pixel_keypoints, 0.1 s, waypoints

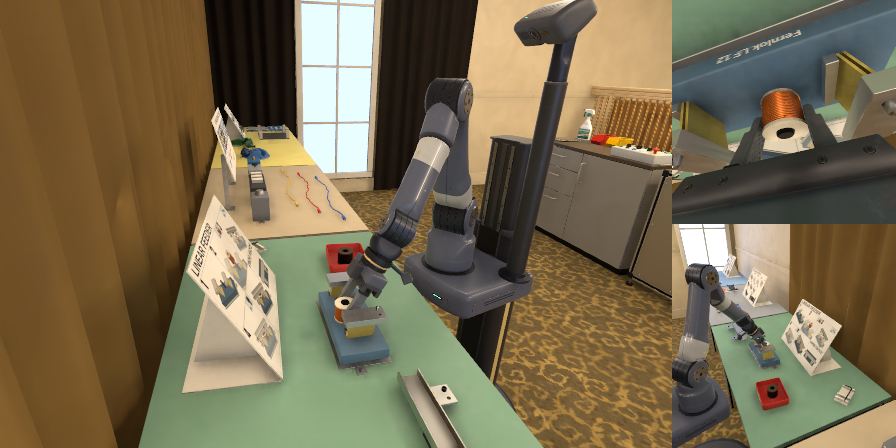R 21 195 905, -52 83 21, 23 37 -90, 49. Base. Camera 586, 2 -93 -38

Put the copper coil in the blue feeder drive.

R535562501505609509513639494 B500501500
